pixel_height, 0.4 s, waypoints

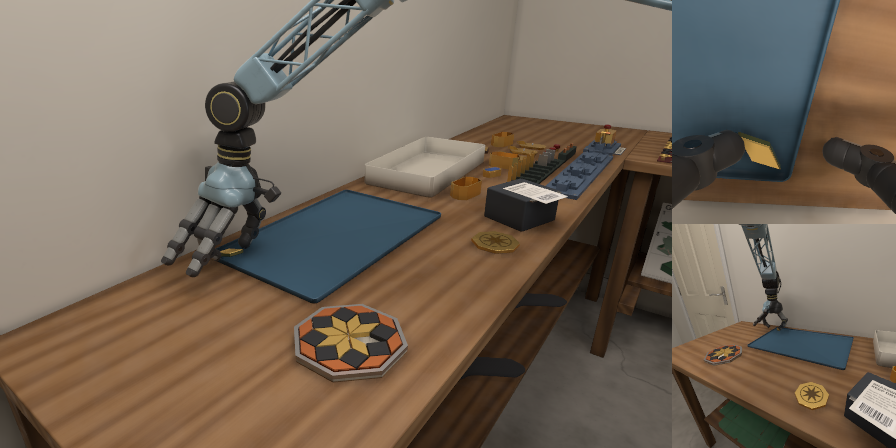R -215 413 822, -14 99 -2, -51 -9 -86, 58, tips 0 -42 166, 30 125 157, 0 40 167, -30 125 157. Camera 445, -1 41 91, 100 2 0

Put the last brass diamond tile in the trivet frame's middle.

R227240039498484492500t500500499i500501500m500500500r500501500
